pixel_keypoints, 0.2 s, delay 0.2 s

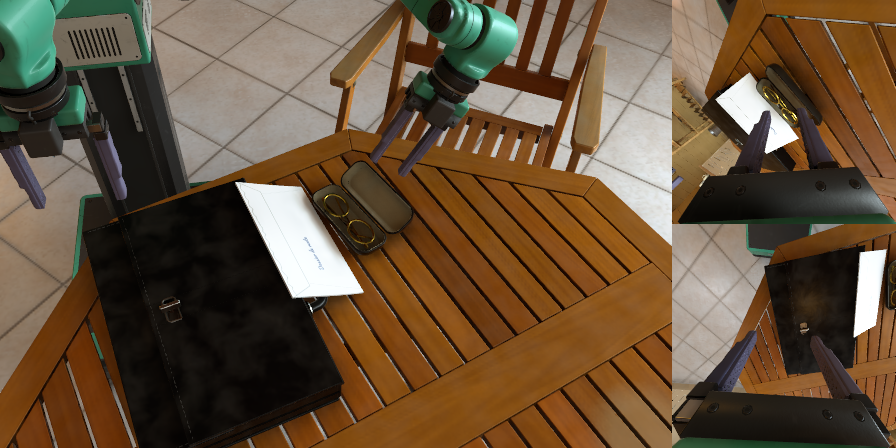R -296 -36 769, 0 62 78, 99 -12 10, 80. L 84 -96 1010, -50 68 53, 86 40 30, 39. Camera 1556, 0 -63 -78

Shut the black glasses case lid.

R209334500199458500288443500 L606307536574407531552400512
